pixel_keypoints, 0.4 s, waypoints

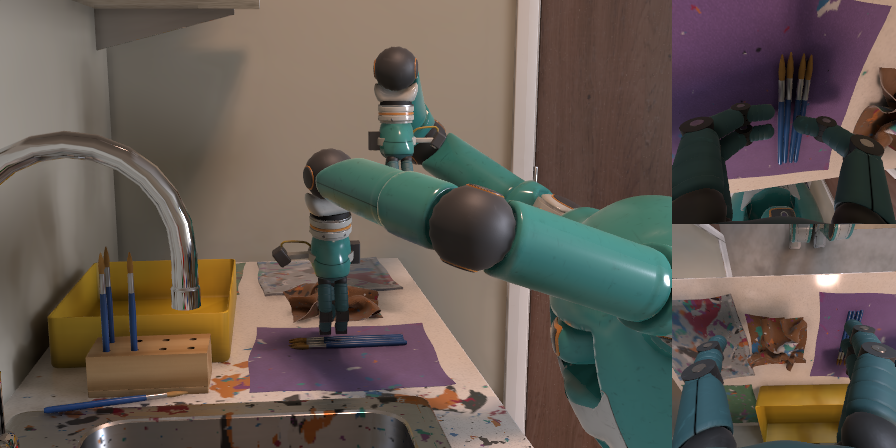R 102 -25 1407, 1 98 18, 11 18 -98, 126, tips 0 -75 146, 12 74 147, -12 74 147. L -7 151 1229, 0 94 35, -9 -35 93, 18, tips 0 18 129, 12 -17 131, -12 -17 131. Base. Camera 412, -1 -98 -18

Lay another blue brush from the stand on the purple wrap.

R558371500 L503515480469616471470631469t500500500i500500500m500500500 B500500500
